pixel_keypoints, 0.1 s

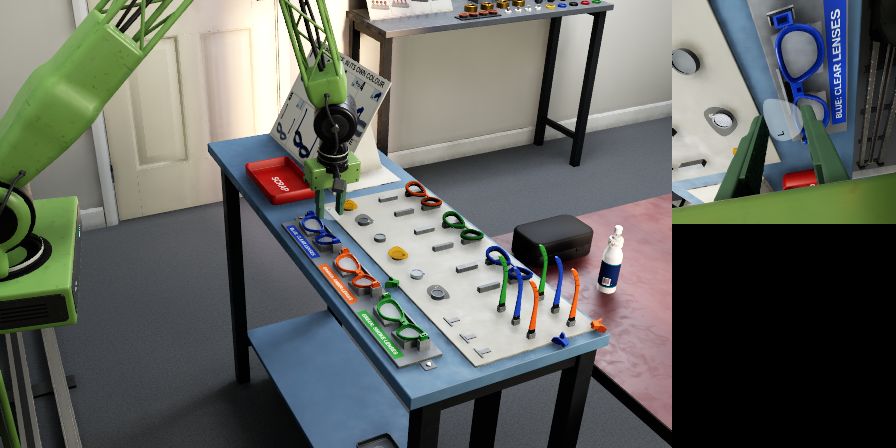R -14 -20 1689, -5 81 59, -91 20 -36, 36. Base. Camera 1705, 1 -87 -49

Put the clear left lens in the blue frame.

R483417503490482504469489505
